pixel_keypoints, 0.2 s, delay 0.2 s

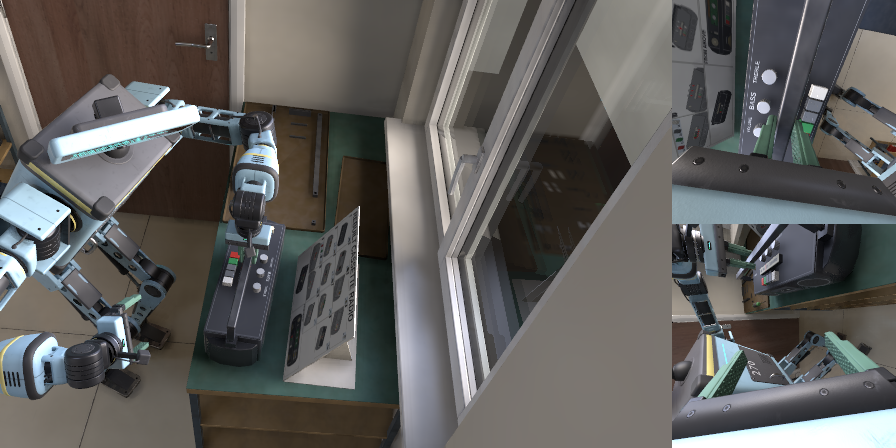R -456 227 1370, 19 -25 95, 7 97 24, 108. L -236 91 1591, -12 65 75, -99 -15 -3, 21. Base. Camera 1461, 13 -65 -75

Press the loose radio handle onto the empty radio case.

L412510506406551506418555506 B500500500
